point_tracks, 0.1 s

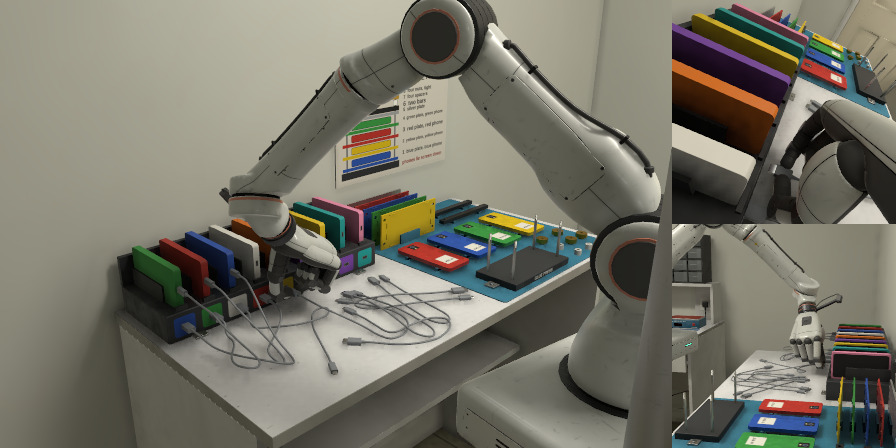R -80 144 1246, -16 87 48, 78 -19 60, 2, tips 24 49 154, 26 80 156, 9 64 89, -15 61 80, -31 60 72. Base. Camera 572, -2 -94 -34
0: (302.5, 244.5, 1.189)
1: (289.9, 297.7, 1.240)
2: (298.9, 294.8, 1.253)
3: (0.024, 0.049, 0.154)
4: (0.026, 0.080, 0.156)
5: (0.009, 0.064, 0.089)
6: (-0.015, 0.061, 0.080)
7: (-0.031, 0.060, 0.072)
base: (0.000, 0.000, 0.000)

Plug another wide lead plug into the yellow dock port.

0: (300.0, 243.0, 1.195)
1: (288.6, 296.2, 1.246)
2: (296.8, 293.6, 1.258)
3: (0.026, 0.060, 0.149)
4: (0.028, 0.070, 0.151)
5: (0.009, 0.063, 0.088)
6: (-0.015, 0.061, 0.079)
